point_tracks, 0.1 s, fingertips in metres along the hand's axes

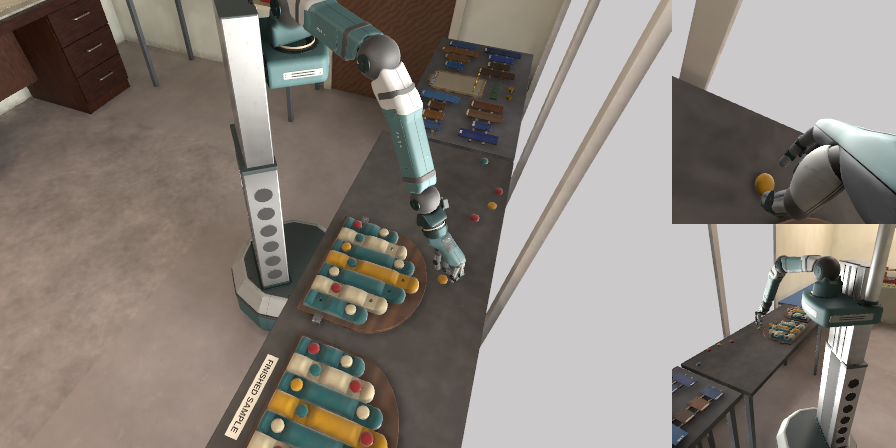R 303 134 1177, -2 67 74, 63 59 -51, 23, tips 15 20 124, 15 73 125, 6 44 74. Base. Camera 997, 2 -67 -74
0: (454.2, 243.9, 1.088)
1: (438.5, 266.3, 1.188)
2: (450.2, 276.3, 1.166)
3 thumb: (0.015, 0.020, 0.124)
4 index: (0.015, 0.073, 0.125)
5 middle: (0.006, 0.044, 0.074)
base: (0.000, 0.000, 0.000)

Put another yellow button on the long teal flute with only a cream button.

0: (453.6, 245.7, 1.094)
1: (437.9, 267.8, 1.194)
2: (449.7, 277.9, 1.171)
3 thumb: (0.015, 0.020, 0.125)
